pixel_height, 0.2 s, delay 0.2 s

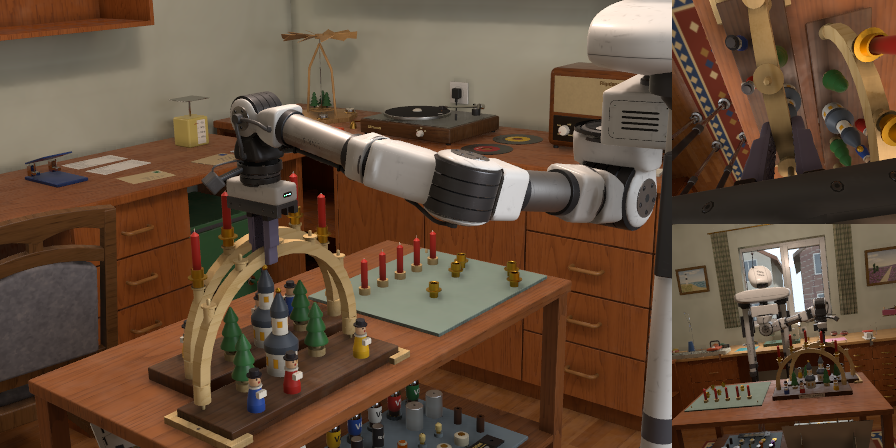R -126 472 1456, 0 100 0, -76 0 65, 18. Base. Camera 706, -1 28 96, 100 3 0

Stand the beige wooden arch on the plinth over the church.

R264260224500500500483 B500500500
